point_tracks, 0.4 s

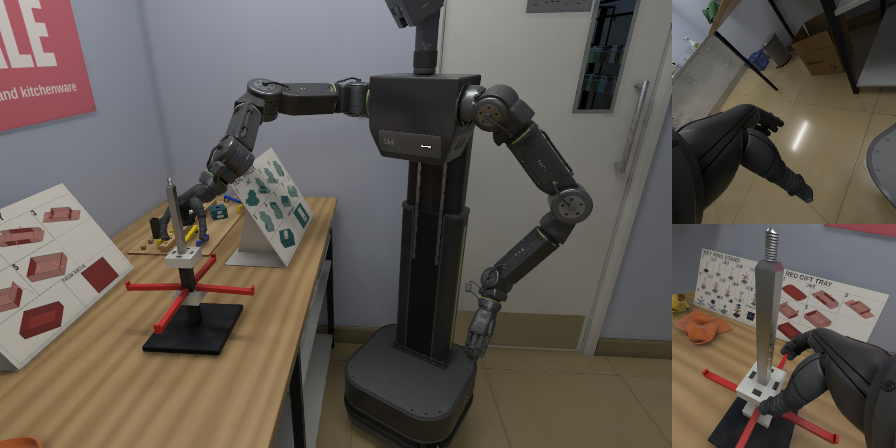R -326 24 861, -1 99 -14, -100 -1 5, 67, tips 13 -1 104, 20 79 105, 5 79 105, -8 34 55, -17 33 50. L 404 356 1179, 2 92 40, 59 -33 73, 81, tips 13 10 103, 18 -89 104, 3 -90 105, -11 -90 102, -24 -88 86. Base. Camera 1386, -2 -92 -39
0: (186.2, 179.7, 0.878)
1: (202.7, 234.5, 0.859)
2: (162.7, 234.2, 0.863)
3: (0.013, -0.001, 0.104)
4: (0.020, 0.079, 0.105)
5: (0.005, 0.079, 0.105)
6: (-0.008, 0.034, 0.055)
7: (-0.017, 0.033, 0.050)
10: (478.1, 310.6, 1.131)
11: (478.6, 335.5, 1.216)
12: (466.9, 354.4, 1.142)
13: (0.013, 0.010, 0.103)
14: (0.018, -0.089, 0.104)
15: (0.003, -0.090, 0.105)
16: (-0.011, -0.090, 0.102)
17: (-0.024, -0.088, 0.086)
base: (0.000, 0.000, 0.000)

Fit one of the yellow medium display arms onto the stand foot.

0: (186.6, 174.7, 0.889)
1: (199.1, 228.6, 0.870)
2: (167.7, 228.6, 0.875)
3: (0.013, 0.010, 0.104)
4: (0.020, 0.069, 0.105)
5: (0.005, 0.069, 0.105)
6: (-0.008, 0.034, 0.056)
7: (-0.018, 0.033, 0.051)
10: (478.0, 310.5, 1.132)
11: (478.6, 335.5, 1.216)
12: (466.9, 354.3, 1.142)
